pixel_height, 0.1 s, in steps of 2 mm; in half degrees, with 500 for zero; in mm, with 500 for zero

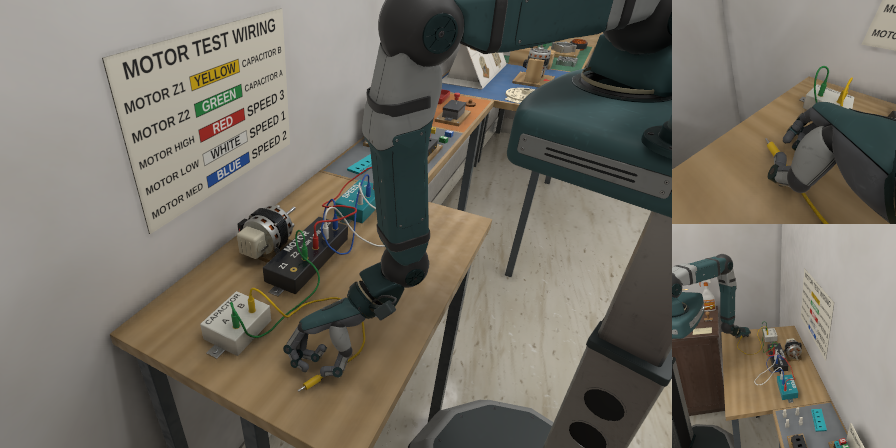R -35 640 505, -16 84 -52, -95 0 30, 9, tips 17 30 106, 18 64 107, 6 44 74. Camera 1492, 0 56 83, 100 0 0

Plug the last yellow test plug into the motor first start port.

R312384420498500501501t500500500i499500500m500500500
